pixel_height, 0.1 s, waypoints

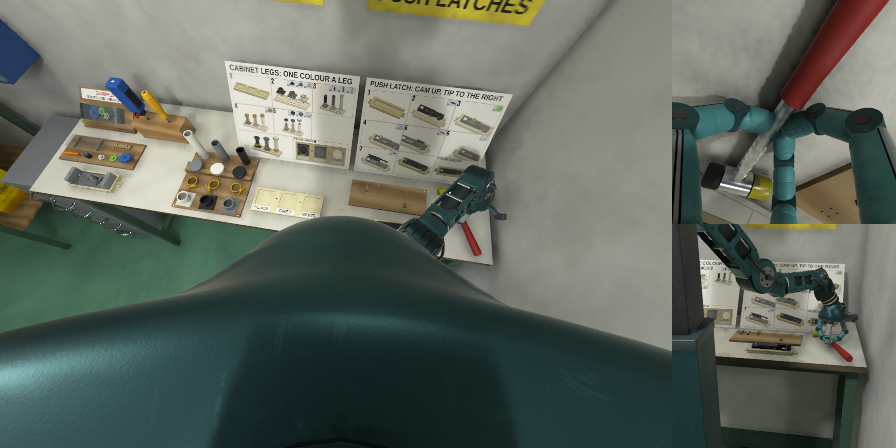R 410 766 346, -6 100 0, -97 -6 -23, 4, tips 0 -19 135, 6 3 137, -5 3 137. Camera 774, 0 93 37, 100 0 0

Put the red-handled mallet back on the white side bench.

R454213006501501500507t500519486i477487474m524486472
